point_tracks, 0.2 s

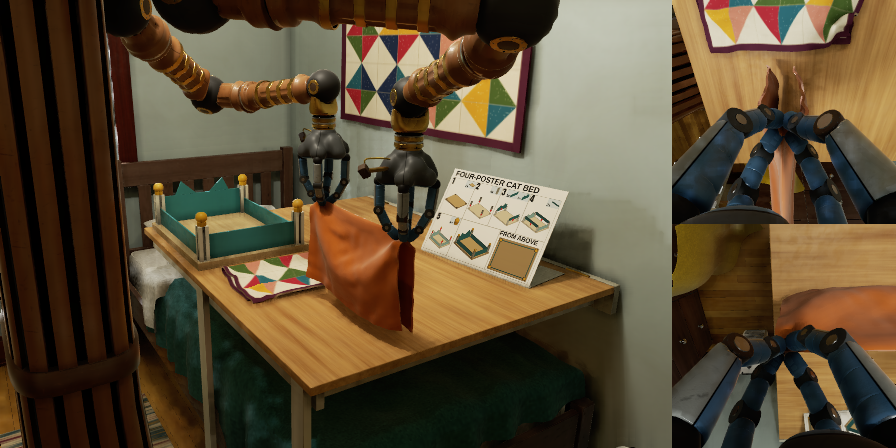R 145 18 1225, -1 96 29, 23 -28 93, 4, tips 0 -10 178, 16 0 179, -1 14 177, -13 -1 180. L -32 -68 1498, -1 96 29, 23 -28 93, 5, tips 0 10 179, 13 1 179, 0 -15 179, -16 -1 178. Base. Camera 645, 2 -96 -29
0: (406.1, 176.2, 1.190)
1: (402.7, 233.3, 1.213)
2: (404.0, 229.9, 1.236)
3: (0.000, -0.010, 0.178)
4: (0.016, 0.000, 0.179)
5: (-0.001, 0.014, 0.177)
6: (-0.013, -0.001, 0.180)
10: (322.7, 151.1, 1.463)
11: (323.8, 195.8, 1.509)
12: (321.4, 198.1, 1.486)
13: (0.000, 0.010, 0.179)
14: (0.013, 0.001, 0.179)
15: (0.000, -0.015, 0.179)
16: (-0.016, -0.001, 0.178)
base: (0.000, 0.000, 0.000)

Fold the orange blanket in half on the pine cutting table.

0: (397.8, 175.2, 1.177)
1: (394.5, 232.7, 1.202)
2: (395.7, 229.9, 1.221)
3: (0.000, 0.014, 0.161)
4: (-0.020, 0.000, 0.153)
5: (0.000, -0.018, 0.154)
6: (0.026, 0.000, 0.151)
10: (315.4, 150.0, 1.450)
11: (316.1, 195.4, 1.494)
12: (314.1, 197.2, 1.476)
13: (0.000, -0.016, 0.161)
14: (-0.022, 0.000, 0.152)
15: (0.000, 0.020, 0.153)
16: (0.019, 0.000, 0.154)
